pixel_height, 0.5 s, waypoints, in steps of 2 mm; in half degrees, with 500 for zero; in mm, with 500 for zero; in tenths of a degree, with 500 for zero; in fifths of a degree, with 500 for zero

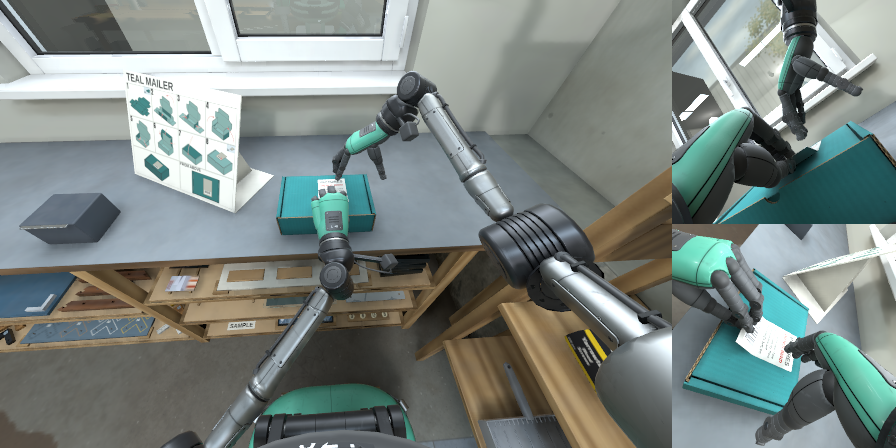R 67 365 474, 8 100 3, -99 7 11, 96, tips 15 -12 123, 21 106 124, 4 106 125, -12 107 122, -27 102 104. L 2 387 399, -8 53 84, 4 85 -53, 0, tips 15 -40 124, 21 -51 126, 5 -51 125, -13 -50 121, -27 -49 109. Base. Head -4 40. Camera 1256, 1 77 64, 100 -1 0

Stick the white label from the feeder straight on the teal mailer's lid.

R352183431500500500500t500500500i500501500m500500500l499503498 L334200434500500500500t501489496i500507497m499503499r501501500l500500500 B500500500
